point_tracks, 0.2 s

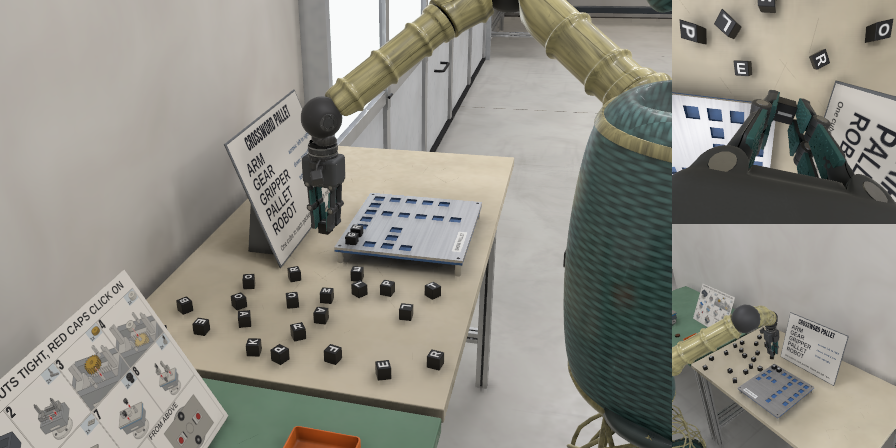R -22 -13 1665, 3 90 43, -89 -17 42, 24. Base. Camera 833, -4 -90 -43
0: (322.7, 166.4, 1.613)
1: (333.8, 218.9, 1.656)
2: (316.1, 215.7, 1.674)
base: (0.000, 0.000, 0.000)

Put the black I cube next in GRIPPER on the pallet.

0: (338.8, 157.3, 1.659)
1: (344.5, 207.7, 1.707)
2: (336.4, 206.5, 1.715)
